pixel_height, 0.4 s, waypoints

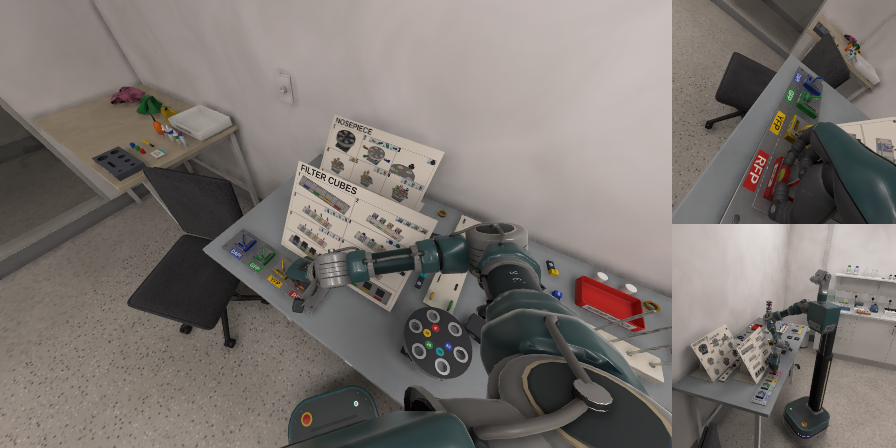R -101 654 284, -1 100 -3, -81 1 59, 11, tips 16 29 107, 18 64 108, 6 45 62, -10 43 56, -22 42 51. Base. Head -14 51. Camera 678, 0 78 63, 100 0 0

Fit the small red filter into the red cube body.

R302286024500500500501t500499500i500501500m500499501r500500500l500500500 B500500500
